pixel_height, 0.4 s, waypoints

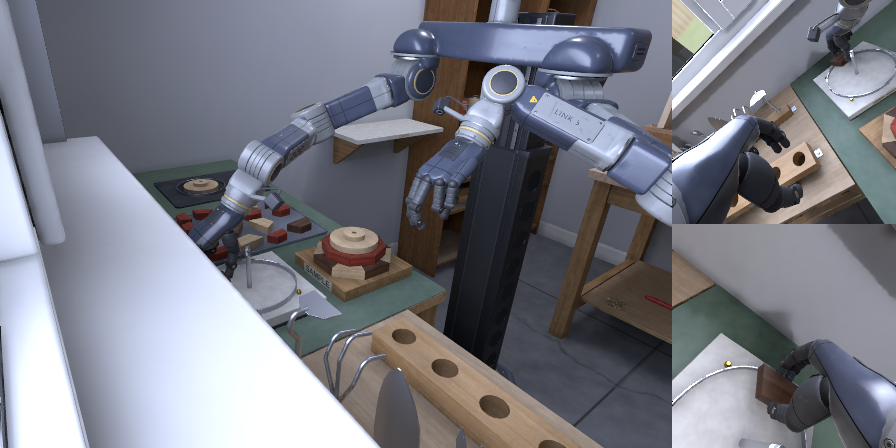R -216 456 725, 0 100 1, -81 0 -59, 34, tips 16 22 124, 24 71 125, 7 71 125, -10 43 56, -22 42 51. L 179 300 693, 0 100 0, 81 0 59, 52, tips 15 -14 124, 24 -80 125, 7 -80 125, -10 -40 66, -22 -39 60. Base. Camera 533, 2 42 91, 100 -4 0

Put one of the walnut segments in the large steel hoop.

R216283059500500500485t504537486i498480494m499482493r500500500l500500500 L431216233500500500499t500500500i500500500m500500500r500499500l500500501 B500500500
